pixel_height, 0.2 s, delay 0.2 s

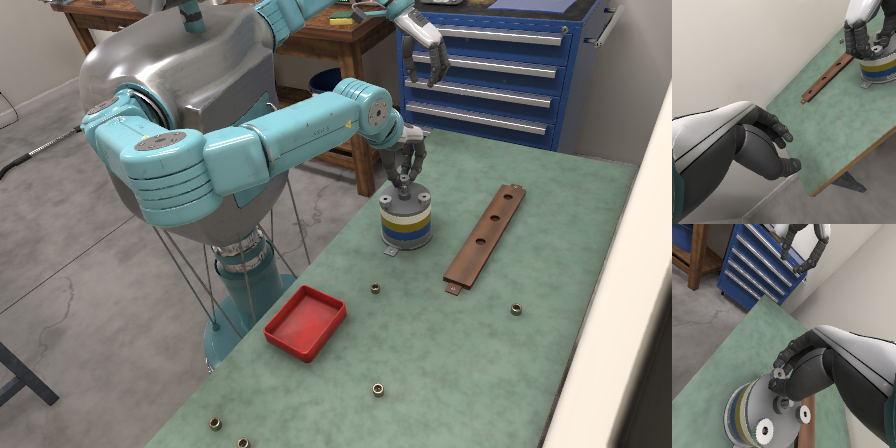R 53 501 690, 0 100 1, 69 0 72, 15, tips 16 32 124, 24 61 125, 6 62 125. L 128 437 951, 0 100 0, -79 0 61, 27, tips 15 -26 125, 23 -68 126, 6 -68 126. Base. Camera 606, -9 65 75, 99 14 0

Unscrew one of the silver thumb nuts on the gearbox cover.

R403176103499409500486t500510497i499494498m500494498 L423077168500500500501t500500500i500500500m500500500 B500500500
